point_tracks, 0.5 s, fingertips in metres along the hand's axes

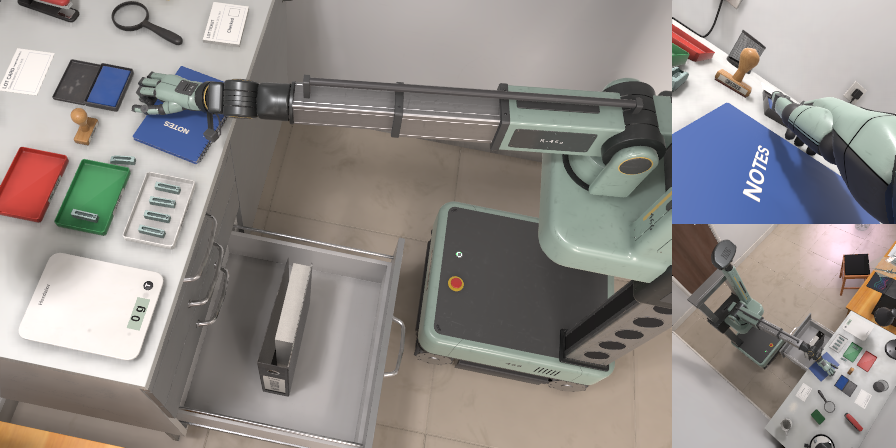R -374 -243 1388, -47 24 85, -79 -54 -29, 0, tips 64 95 79, 23 80 105, 5 84 111, -14 78 106. Camera 2037, 6 -45 -89
0: (176.8, 87.7, 1.286)
1: (166.4, 113.5, 1.391)
2: (158.3, 108.1, 1.385)
3 thumb: (0.064, 0.095, 0.079)
4 index: (0.023, 0.080, 0.105)
5 middle: (0.005, 0.084, 0.111)
6 ring: (-0.014, 0.078, 0.106)

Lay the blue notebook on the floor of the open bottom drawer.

0: (199.0, 99.0, 1.289)
1: (187.0, 123.9, 1.394)
2: (179.1, 118.5, 1.388)
4 index: (0.023, 0.081, 0.106)
5 middle: (0.005, 0.083, 0.111)
6 ring: (-0.013, 0.078, 0.106)
